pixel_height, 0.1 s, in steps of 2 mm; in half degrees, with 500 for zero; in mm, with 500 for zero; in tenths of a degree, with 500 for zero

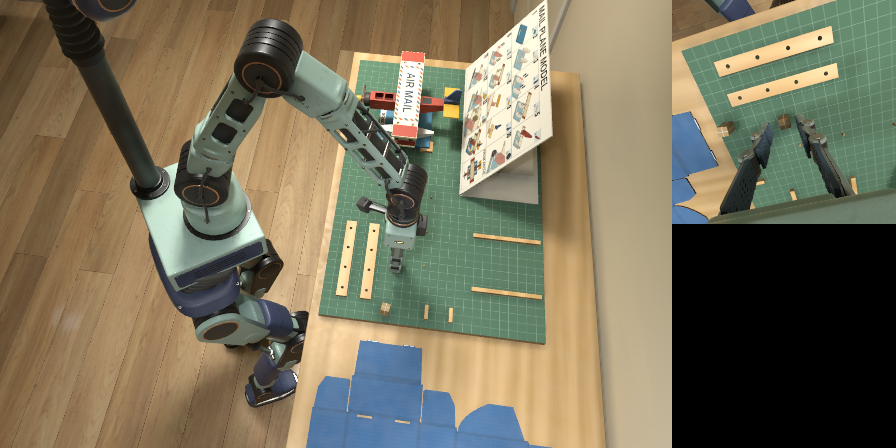R 121 1238 631, 0 100 0, 15 0 99, 39. Base. Camera 2176, -1 87 50, 100 1 0

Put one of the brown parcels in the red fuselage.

R395258461500500500500 B500500500
